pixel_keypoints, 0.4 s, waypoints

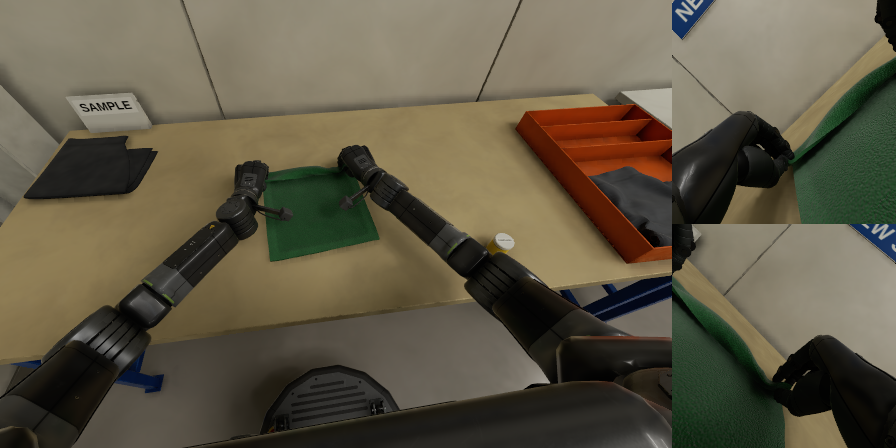R 24 -173 817, -23 -6 97, -42 -90 -15, 3, tips 12 38 124, 22 55 127, 3 56 127, -13 54 122, -29 56 110. L -208 -128 785, -9 -8 99, -9 99 8, 0, tips 12 -52 119, 21 -53 123, 3 -57 125, -13 -57 122, -29 -58 110. Base. Head -8 52. Camera 586, 0 -59 -81

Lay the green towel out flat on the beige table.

R521407485512429490505406485t503486500i499513499m502511499r500514500l501513499 L417430486427450490427423488t504527505i500485502m500490500r500489499l501488499 B500500500
